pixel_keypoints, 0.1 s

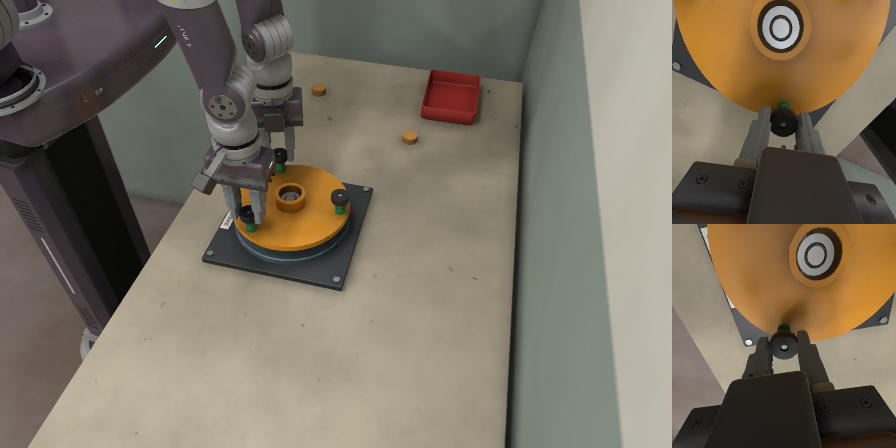R -143 -21 893, 0 69 72, 97 18 -17, 31. L -104 -130 997, 0 69 72, -100 4 -3, 30. Base. Camera 737, 0 -69 -73

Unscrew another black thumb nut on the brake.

R403393501405481495418477509 L437309501437396498447390503
